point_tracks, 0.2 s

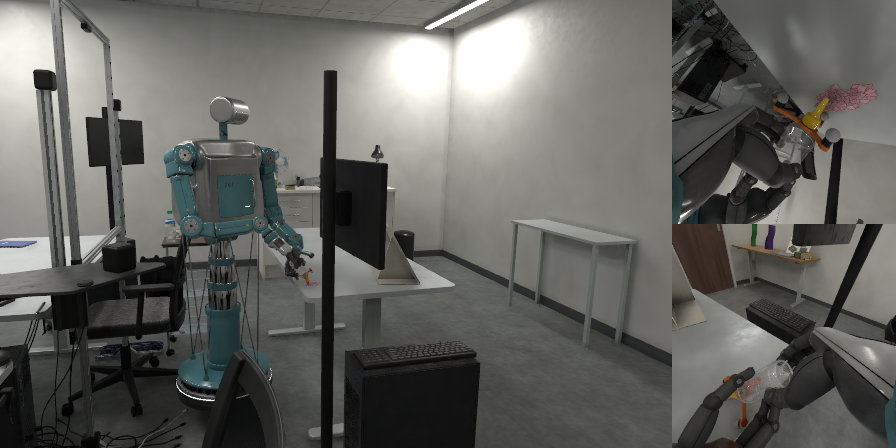R -179 170 2048, 40 76 51, 54 25 -80, 39, tips 15 18 125, 24 73 126, 6 73 125. L -161 195 2080, 45 11 -89, 65 -72 24, 37, tips 15 -22 124, 23 -73 125, 6 -73 125. Base. Camera 626, 1 -99 -17
0: (281.1, 241.6, 1.987)
1: (290.4, 260.1, 2.072)
2: (296.9, 264.5, 2.024)
3: (0.015, 0.018, 0.125)
4: (0.024, 0.073, 0.126)
5: (0.006, 0.073, 0.125)
10: (288.4, 262.4, 2.187)
11: (302.6, 262.6, 2.087)
12: (294.0, 272.2, 2.074)
13: (0.015, -0.022, 0.124)
14: (0.023, -0.073, 0.125)
15: (0.006, -0.073, 0.125)
base: (0.000, 0.000, 0.000)

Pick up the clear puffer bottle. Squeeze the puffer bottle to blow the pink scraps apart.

0: (279.9, 240.1, 1.985)
1: (290.4, 258.6, 2.068)
2: (296.4, 262.5, 2.022)
3: (0.015, 0.021, 0.125)
4: (0.024, 0.071, 0.125)
10: (289.0, 260.9, 2.186)
11: (301.5, 261.8, 2.083)
12: (295.1, 269.2, 2.073)
13: (0.015, -0.023, 0.124)
14: (0.023, -0.072, 0.125)
15: (0.006, -0.071, 0.125)
